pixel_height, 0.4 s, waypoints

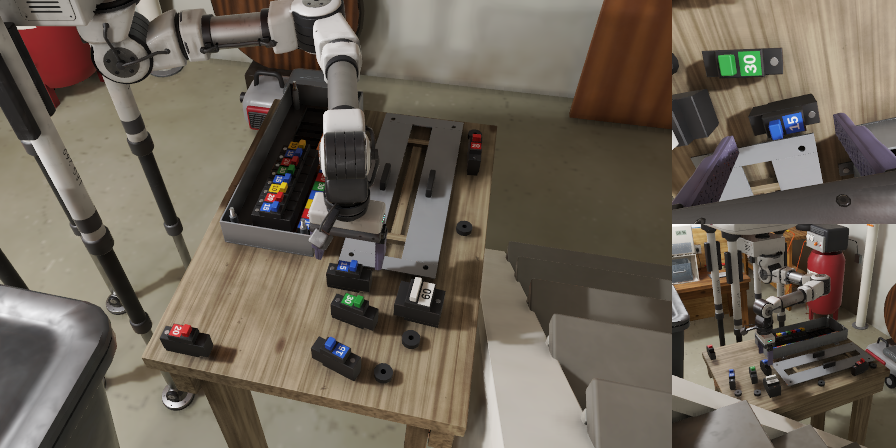R -6 770 620, 0 100 0, -97 0 25, 91. Base. Camera 856, -3 74 67, 100 4 0

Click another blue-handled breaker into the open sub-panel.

R349277022500500500474 B500500500
